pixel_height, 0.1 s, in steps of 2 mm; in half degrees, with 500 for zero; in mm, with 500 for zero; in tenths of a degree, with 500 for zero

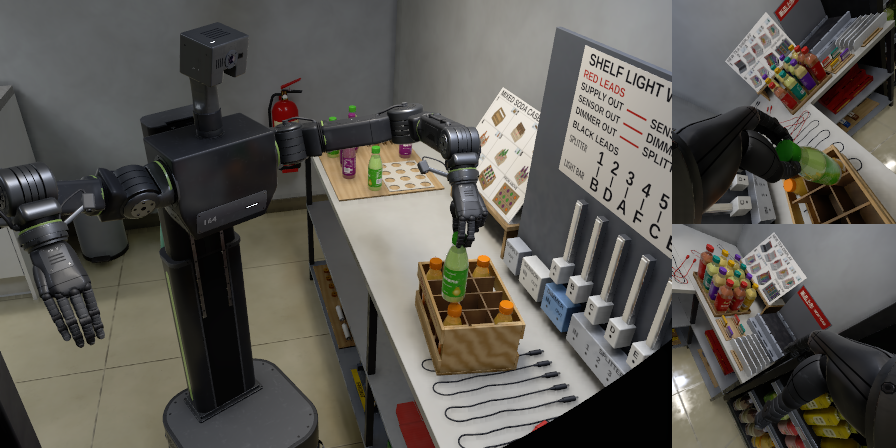R -374 554 647, 0 100 0, 61 0 -79, 81, tips 13 -10 103, 18 89 104, 3 90 105, -11 90 102, -24 88 86. L 256 665 1019, 0 100 0, -14 0 99, 23, tips 13 -20 105, 20 -56 106, 5 -55 106, -8 -36 47, -18 -35 43. Base. Camera 1806, 0 52 85, 100 1 0

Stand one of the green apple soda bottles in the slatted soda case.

R083316626t500500500 L458237571500500500485t500486497i499507498m500508497r500500500l501501501 B500500500
